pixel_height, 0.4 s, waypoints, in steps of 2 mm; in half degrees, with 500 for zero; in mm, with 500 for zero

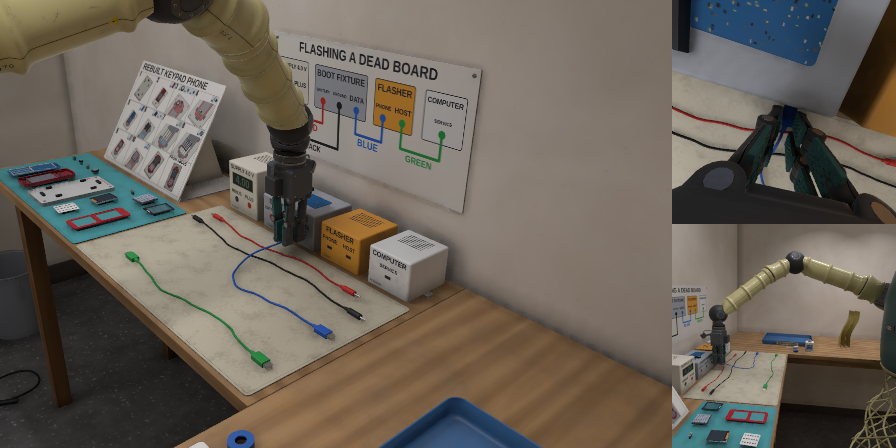R -75 525 1107, 0 100 0, 68 0 -73, 15. Camera 1371, 2 41 91, 100 -4 0

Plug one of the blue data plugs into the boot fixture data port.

R291231423501500499485
